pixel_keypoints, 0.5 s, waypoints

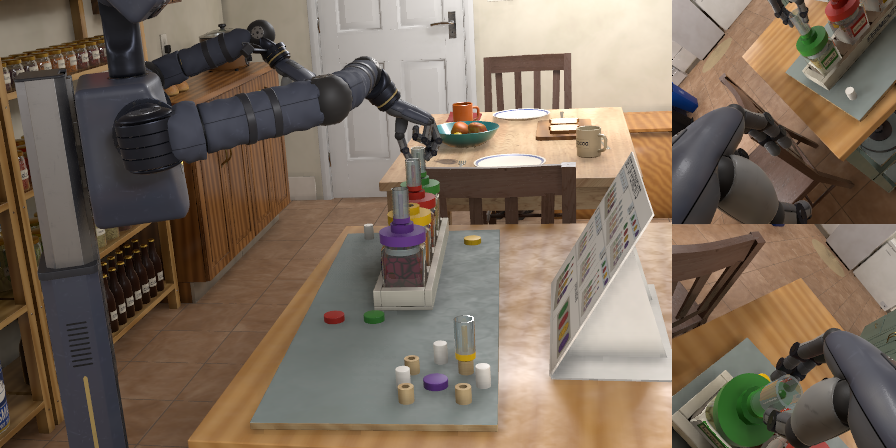R 182 -153 2116, 10 95 28, 99 -12 8, 24, tips 15 28 124, 25 67 126, 6 67 125, -10 43 56, -22 42 51. L -84 -275 2362, 9 96 28, -89 -5 45, 56, tips 16 -11 124, 23 -82 126, 6 -82 125, -10 -40 66, -21 -39 59. Base. Camera 669, -8 -96 -28

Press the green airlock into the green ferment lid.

R575286493563370492595364493t500486500i499513500m500513500r500500503l500498503 L461261500453334499478334501t501500500i500500500m500500500r500500500l500500500 B500500500
